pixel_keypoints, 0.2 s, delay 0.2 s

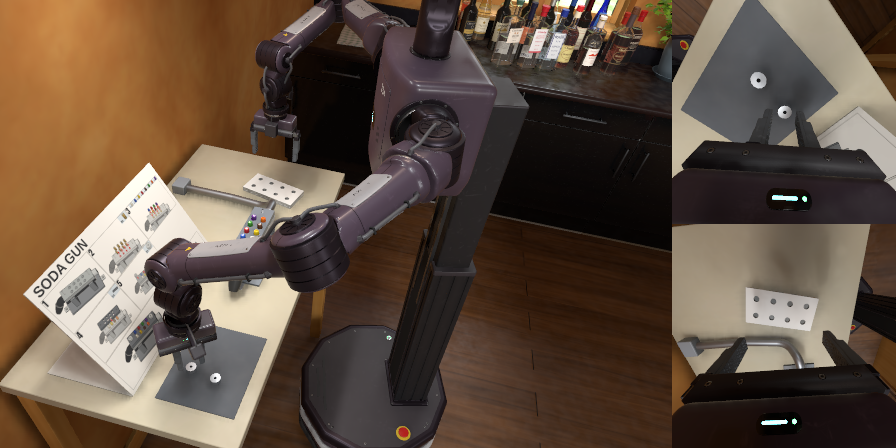R -176 -206 1423, -9 75 65, 97 22 -11, 110. L -303 283 1024, -9 75 66, -90 22 -37, 33. Base. Camera 1812, 9 -75 -66

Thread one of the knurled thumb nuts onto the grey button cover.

R439337500 L348653505 B500500500
